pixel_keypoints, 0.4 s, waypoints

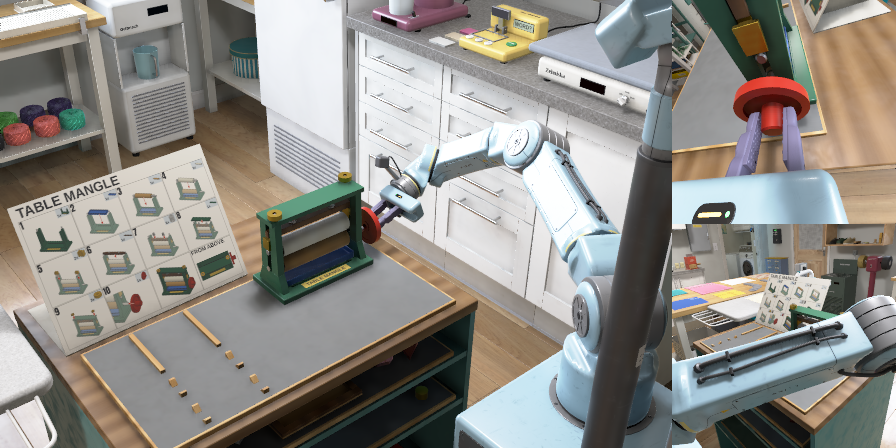R 74 -12 1795, -73 61 -31, -62 -40 68, 23. Base. Camera 1005, -2 -85 -52

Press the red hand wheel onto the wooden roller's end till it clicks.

R569444498534495502528491493 B500500500
